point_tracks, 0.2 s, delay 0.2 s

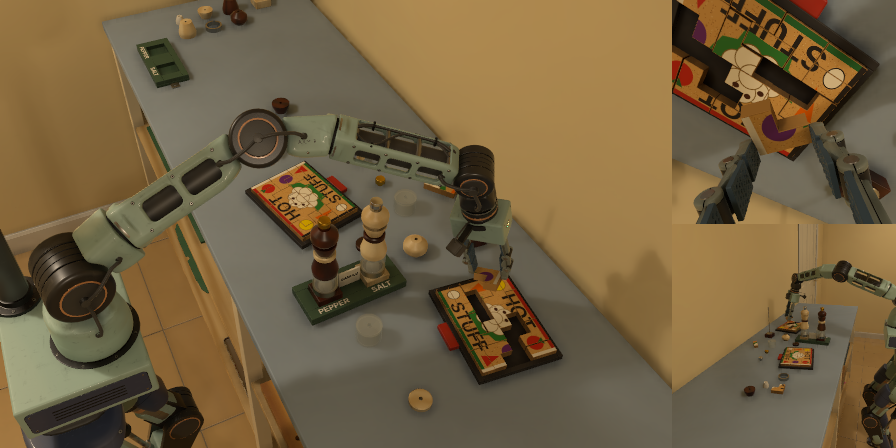R 295 81 1343, 25 59 77, -89 -16 42, 51. Base. Camera 1135, 0 -70 -72
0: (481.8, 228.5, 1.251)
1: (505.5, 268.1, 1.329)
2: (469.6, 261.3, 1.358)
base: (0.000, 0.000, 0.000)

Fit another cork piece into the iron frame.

0: (493.7, 255.7, 1.228)
1: (517.9, 296.5, 1.300)
2: (487.8, 282.0, 1.338)
